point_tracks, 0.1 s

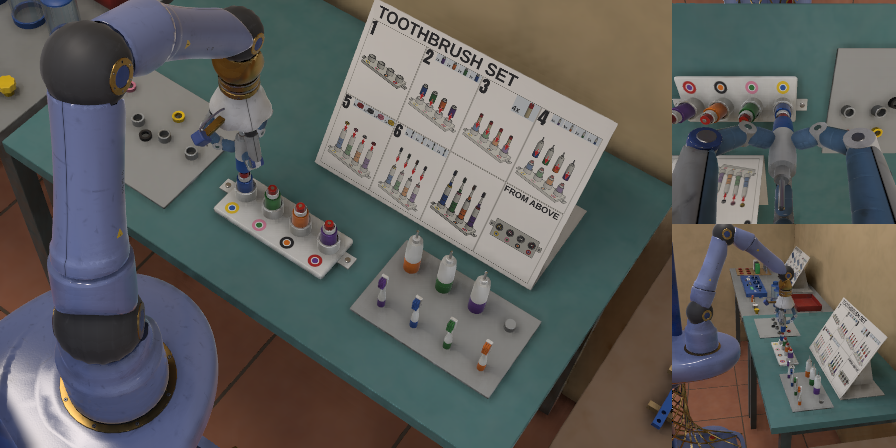R -145 -113 1551, -4 57 82, -41 -76 51, 19, tips 0 -19 132, 15 9 132, -15 8 132. Base. Camera 2186, 4 -57 -82
0: (239.3, 98.2, 1.453)
1: (246.7, 159.5, 1.541)
2: (237.6, 141.4, 1.561)
3: (0.000, -0.019, 0.132)
4: (0.015, 0.009, 0.132)
5: (-0.015, 0.008, 0.132)
base: (0.000, 0.000, 0.000)

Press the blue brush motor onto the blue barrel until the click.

0: (239.5, 98.5, 1.452)
1: (245.2, 156.2, 1.544)
2: (239.6, 145.0, 1.556)
3: (0.000, -0.004, 0.122)
4: (-0.005, -0.002, 0.115)
5: (0.006, -0.004, 0.115)
